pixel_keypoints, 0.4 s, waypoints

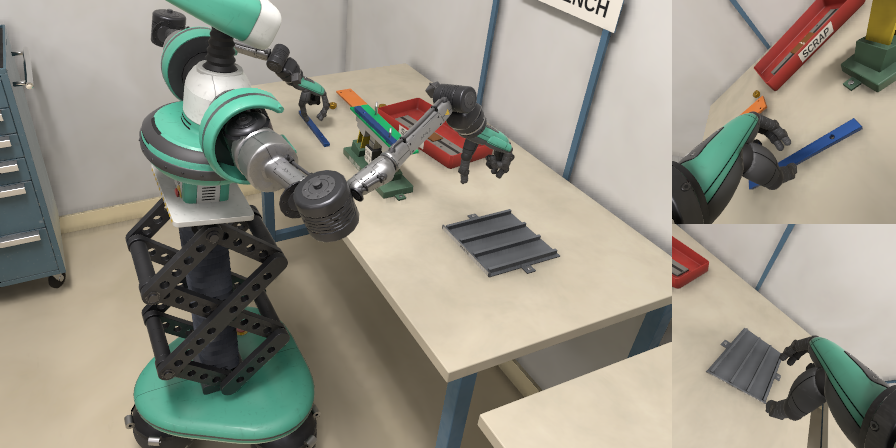R 308 -106 1320, -2 82 58, 92 -22 33, 66, tips 15 6 124, 24 87 126, 6 87 126, -10 40 66, -21 39 60. L -69 -331 1927, -3 81 58, -92 21 -33, 27, tips 15 -25 124, 23 -68 125, 6 -68 125, -10 -40 66, -22 -39 59. Base. Camera 1750, 2 -81 -58

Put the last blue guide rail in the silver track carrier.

R652347500625430499661418501t500499500i500500500m500500500r500500499l500500500 L477298510469354509486350510t500500500i500500500m500500500r500500500l500500500 B500500500
